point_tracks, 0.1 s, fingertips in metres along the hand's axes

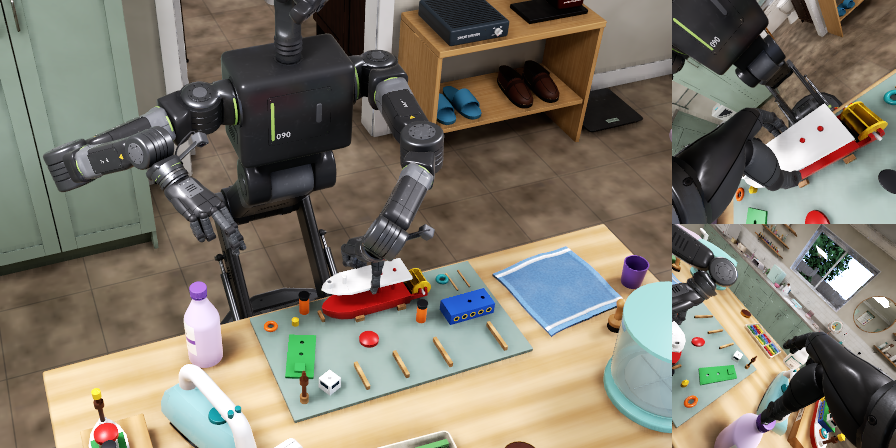R -224 34 1726, 24 87 42, 69 15 -70, 96, tips 15 -12 123, 24 105 124, 6 106 125, -10 40 69, -22 38 65. L 67 113 1954, -3 78 63, 35 60 -72, 63, tips 15 -8 124, 24 -86 125, 6 -86 125, -10 -43 56, -22 -42 51. Base. Camera 1429, 1 -77 -64
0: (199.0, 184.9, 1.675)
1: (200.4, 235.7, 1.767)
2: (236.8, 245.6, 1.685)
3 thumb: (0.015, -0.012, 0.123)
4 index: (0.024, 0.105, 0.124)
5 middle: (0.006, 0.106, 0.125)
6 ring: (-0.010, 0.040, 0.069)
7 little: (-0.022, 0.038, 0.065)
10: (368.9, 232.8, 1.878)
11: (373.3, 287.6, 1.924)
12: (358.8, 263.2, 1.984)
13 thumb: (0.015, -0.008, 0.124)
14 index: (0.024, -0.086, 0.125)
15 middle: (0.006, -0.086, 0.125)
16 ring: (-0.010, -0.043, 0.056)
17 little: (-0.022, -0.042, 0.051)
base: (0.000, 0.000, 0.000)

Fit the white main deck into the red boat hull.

0: (199.1, 184.9, 1.675)
1: (200.4, 235.7, 1.767)
2: (236.8, 245.6, 1.685)
4 index: (0.023, 0.106, 0.124)
6 ring: (-0.011, 0.040, 0.067)
7 little: (-0.021, 0.038, 0.063)
10: (368.9, 232.7, 1.878)
11: (372.0, 285.3, 1.929)
12: (360.0, 265.2, 1.978)
13 thumb: (0.016, -0.029, 0.122)
14 index: (0.023, -0.075, 0.125)
15 middle: (0.006, -0.075, 0.124)
16 ring: (-0.010, -0.044, 0.056)
